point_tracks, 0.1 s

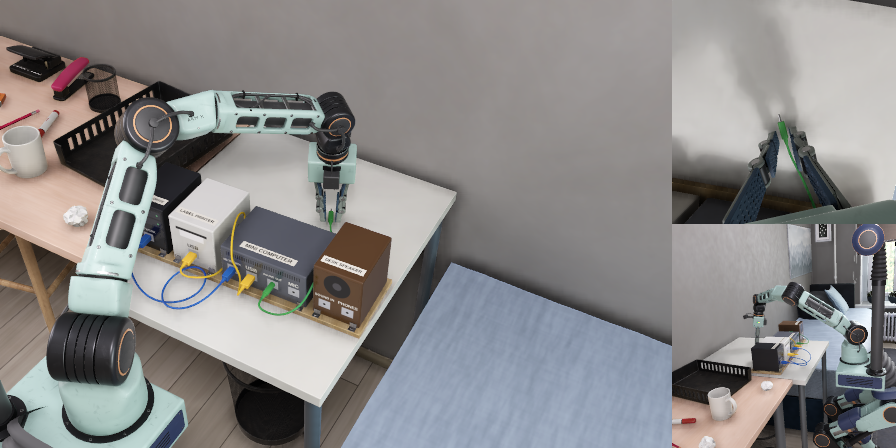R -11 -26 1589, -3 63 77, 100 4 0, 20. Base. Camera 1815, 4 -75 -66
0: (330.9, 172.9, 1.496)
1: (320.4, 210.4, 1.589)
2: (339.1, 211.2, 1.589)
base: (0.000, 0.000, 0.000)

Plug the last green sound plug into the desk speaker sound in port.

0: (330.9, 174.9, 1.500)
1: (320.6, 211.9, 1.594)
2: (339.2, 212.7, 1.593)
